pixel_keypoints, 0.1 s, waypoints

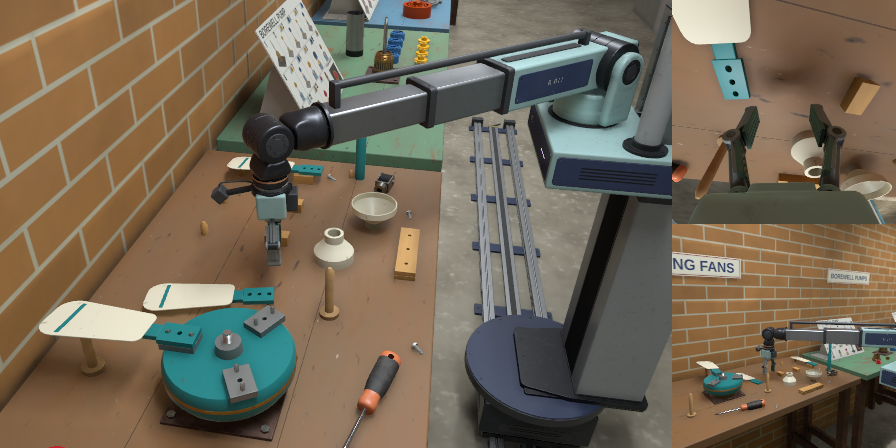R -116 47 1160, -1 84 54, -6 -54 84, 62. Base. Camera 1601, 2 -84 -54

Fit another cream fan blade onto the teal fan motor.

R429458483
